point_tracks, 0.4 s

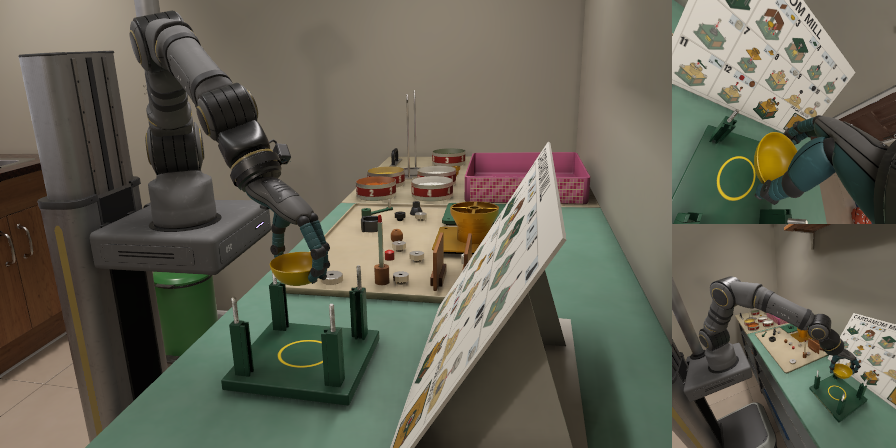R -49 52 740, 4 96 29, 69 18 -70, 61, tips 13 3 105, 20 77 105, 5 76 105. Base. Camera 1203, -6 -96 -29
0: (290.3, 171.4, 0.705)
1: (276.8, 257.3, 0.768)
2: (318.0, 271.9, 0.712)
3: (0.013, 0.003, 0.105)
4: (0.020, 0.077, 0.105)
5: (0.005, 0.076, 0.105)
base: (0.000, 0.000, 0.000)

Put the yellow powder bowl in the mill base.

0: (295.1, 227.9, 0.727)
1: (283.9, 307.9, 0.785)
2: (316.6, 323.4, 0.739)
3: (0.013, 0.014, 0.105)
4: (0.020, 0.073, 0.106)
5: (0.005, 0.069, 0.104)
